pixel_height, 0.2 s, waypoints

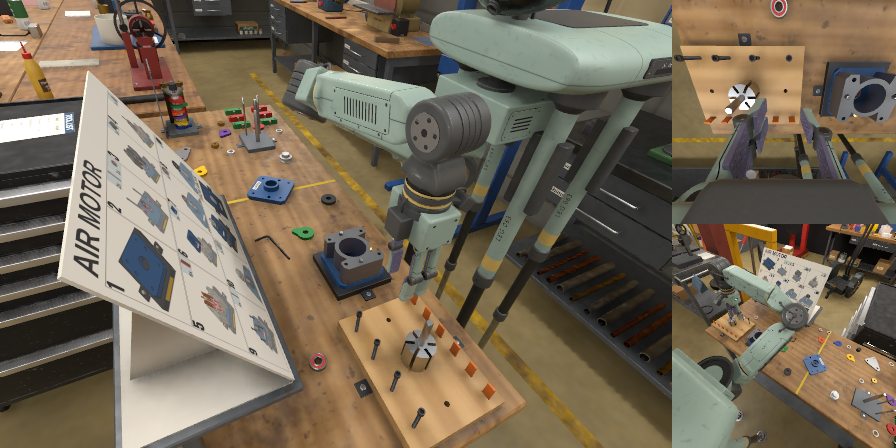R 134 399 364, 0 100 0, -44 0 90, 43. Base. Camera 524, 4 64 77, 100 -7 0

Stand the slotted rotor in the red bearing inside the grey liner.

R423291139499500500483 B500500500
